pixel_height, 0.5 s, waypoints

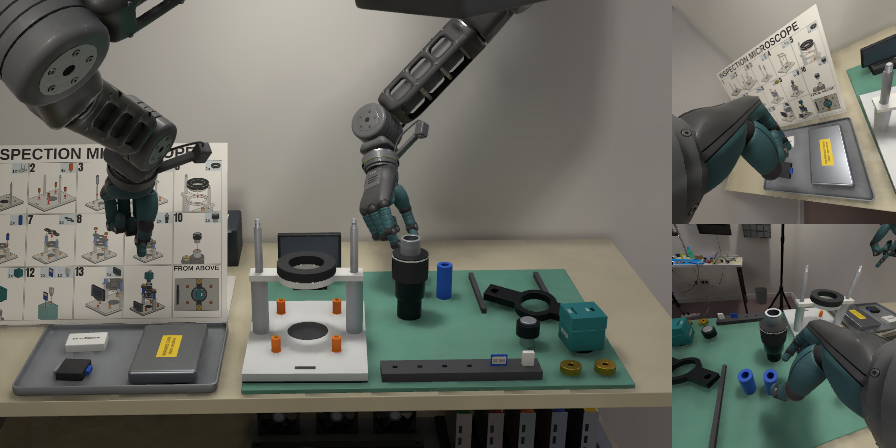R 116 601 1531, 44 87 -24, -49 0 -87, 26, tips 15 18 124, 15 76 126, 6 43 74, -10 40 66. L -278 502 1258, 0 100 0, 43 0 -90, 0, tips 21 -44 80, 17 -48 125, 6 -43 75, -10 -40 66. Base. Camera 701, 0 35 94, 100 1 0

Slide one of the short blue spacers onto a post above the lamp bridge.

R416263063500500500499t500501500i499500500m499500500r500500501 L139248199500500500500t500500500i500500500m500500500r500500500 B500500500
